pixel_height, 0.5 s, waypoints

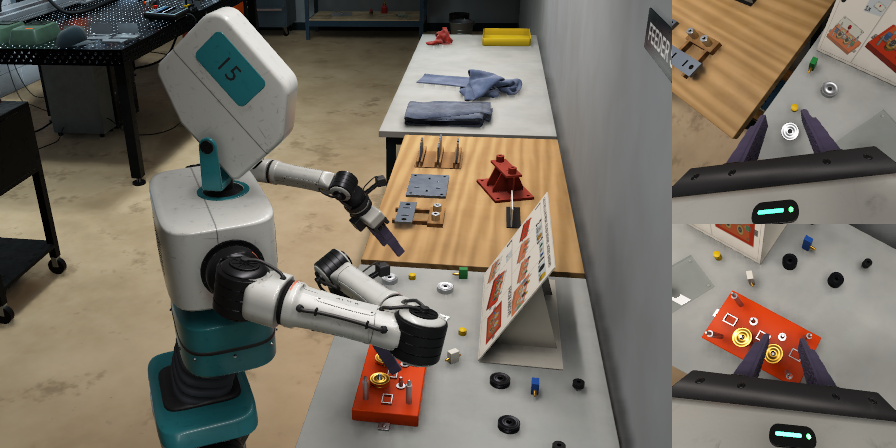R 85 949 1335, 44 90 7, 16 0 -99, 54. L 123 952 1868, 49 82 28, 49 0 -87, 63. Base. Camera 1059, -1 43 90, 100 3 0

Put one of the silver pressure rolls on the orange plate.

R440365130500500501500 L385259069499501501500 B500500500
